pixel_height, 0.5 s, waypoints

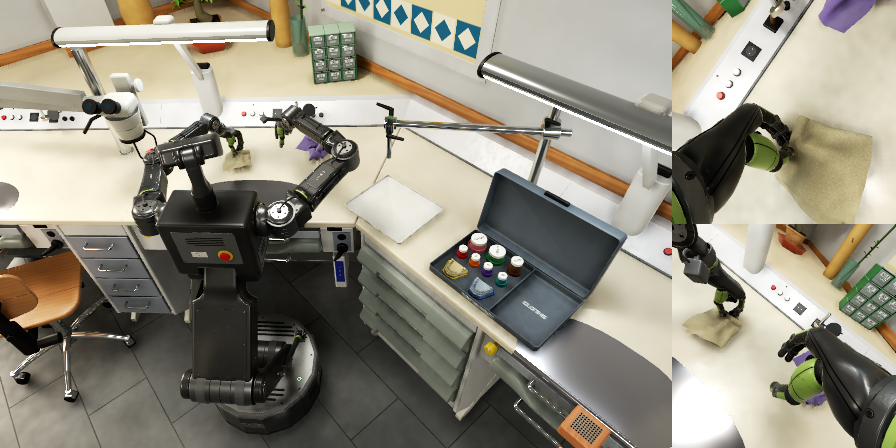R -301 1078 1559, -22 97 4, -22 -9 97, 41, tips 15 19 124, 24 75 125, 7 75 125, -10 40 66, -22 39 60. L -529 1204 1677, -3 100 -6, -49 -7 -87, 9, tips 16 -36 124, 23 -60 125, 6 -59 125, -10 -41 64, -21 -40 58. Base. Camera 1235, -4 71 70, 100 6 0

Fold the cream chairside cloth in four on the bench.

R279139156500500500499t500500500i500499500m500500500r500500500l500500500 L236144034521499488521t499511500i501490500m501490500r500500501l500500502 B500500500
